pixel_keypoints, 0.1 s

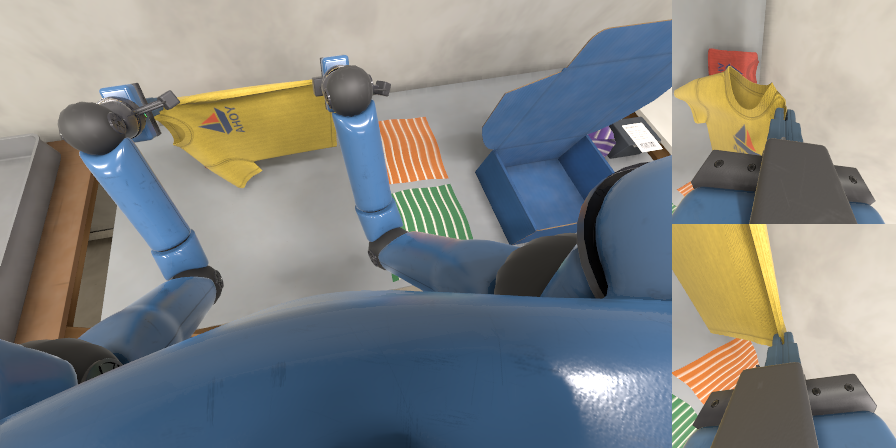R -16 -331 624, -17 -53 83, -11 -83 -55, 4. L -399 -259 593, -17 -53 83, -12 -83 -55, 4. Base. Camera 1594, 0 -40 -92

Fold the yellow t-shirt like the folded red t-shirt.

R504307537496309535494288531 L302351538323325532329345536 B500500500
